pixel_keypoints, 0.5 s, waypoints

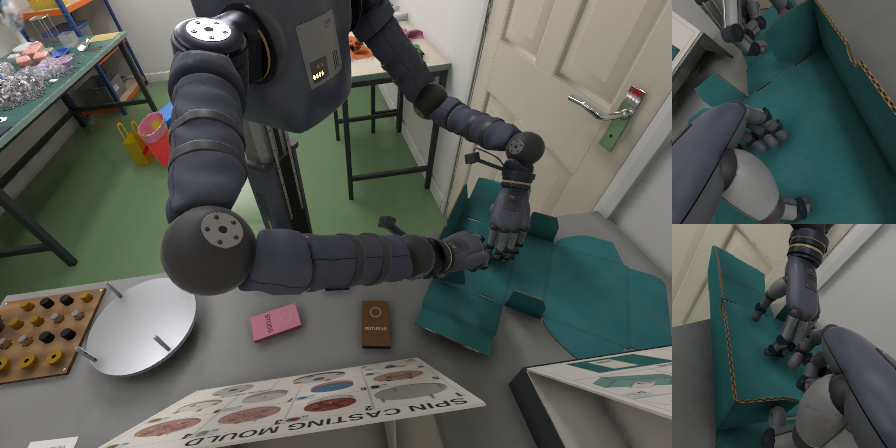R 264 86 688, 35 54 77, 79 -61 7, 27, tips 17 17 107, 16 76 107, 6 43 74, -10 41 66, -21 39 59. L 373 43 777, 9 70 71, 37 -69 63, 63, tips 16 -7 124, 20 -85 125, 4 -85 125, -12 -87 122, -28 -88 109. Base. Camera 634, -9 -69 -71

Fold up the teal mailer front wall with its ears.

R622506549617552549628531554t500500500i500500500m500500500r500500501l500500501 L664477521652513516649548523t499498500i501501500m500500500r500500500l500500500 B500500500
